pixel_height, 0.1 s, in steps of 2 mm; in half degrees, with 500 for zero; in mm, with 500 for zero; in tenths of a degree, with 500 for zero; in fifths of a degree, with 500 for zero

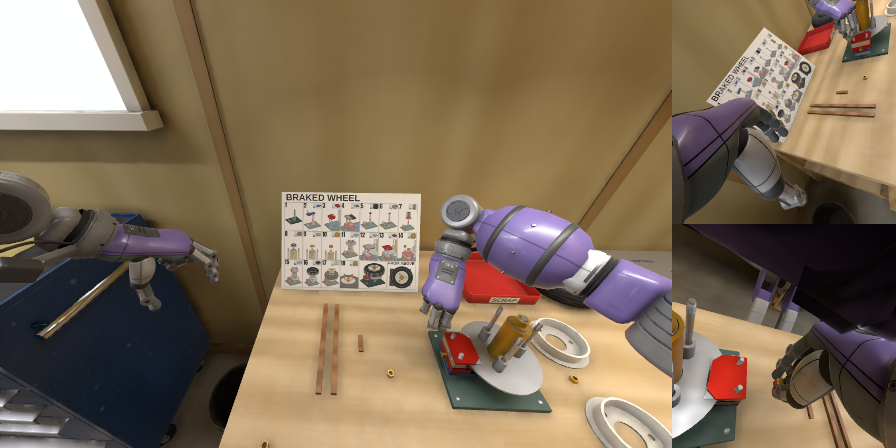R 211 421 284, 0 100 0, -51 0 -86, 3, tips 16 37 124, 25 56 125, 6 54 125, -10 43 56. L -263 305 267, 0 100 0, -72 0 -69, 75, tips 15 -2 125, 24 -92 126, 7 -92 126, -10 -40 66. Base. Head 1 33. Camera 1373, 0 54 84, 100 0 0

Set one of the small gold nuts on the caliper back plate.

R454322474500486499497t501512496i498493498m500494497r500500500 L184287534500500500499i500500500m500500500r500500499 B500500500 E501499
